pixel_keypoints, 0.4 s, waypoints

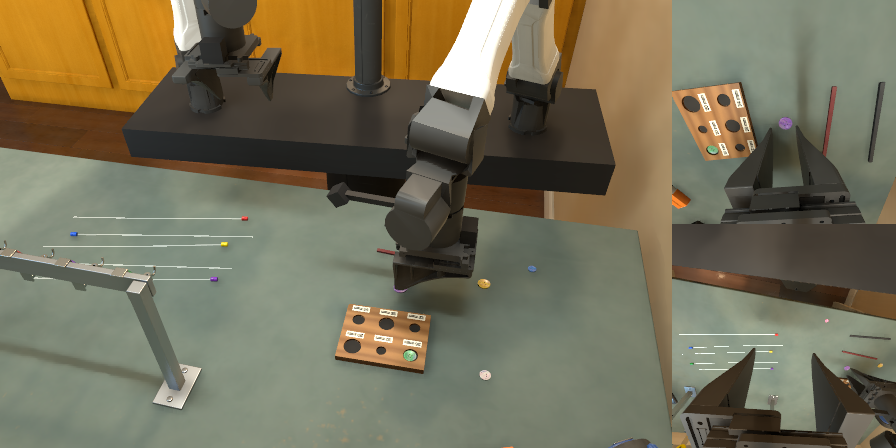R -136 -197 865, 6 78 63, 98 6 -17, 75. L 92 72 813, 5 74 67, 24 -66 71, 31. Camera 1436, -5 -74 -67

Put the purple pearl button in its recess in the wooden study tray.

R395182500379301500439303500 L566492521566565519560603520
